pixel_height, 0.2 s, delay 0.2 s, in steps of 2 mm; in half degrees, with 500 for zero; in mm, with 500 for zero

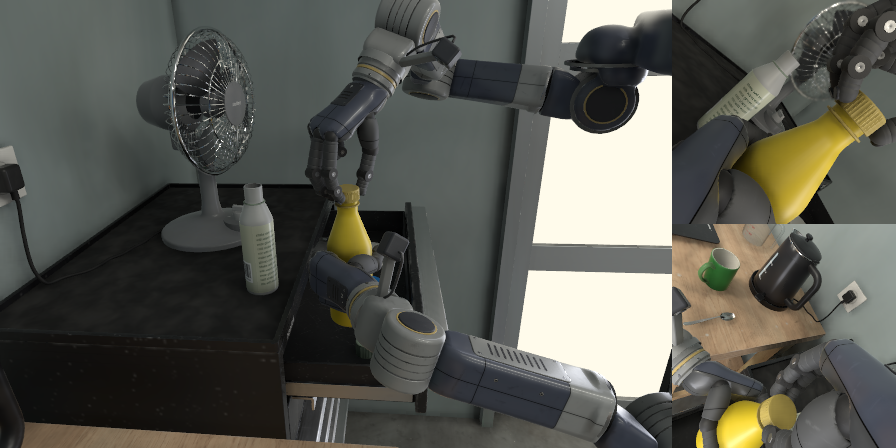R 9 200 600, 1 100 0, -83 0 -56, 25, tips 15 26 124, 24 65 125, 7 67 125, -10 43 56, -22 42 51. L 14 300 639, 27 1 96, 96 4 -27, 31, tips 9 -8 123, 21 -54 119, 4 -54 116, -12 -52 117, -30 -71 112. Camera 1351, -1 38 92, 100 3 0

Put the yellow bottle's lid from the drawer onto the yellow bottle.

R345189575500566500485t503526491i498487496m499486495r500500500l500500500 L346243526500481501485t500486500i499509496m501507495r501505497l501501500
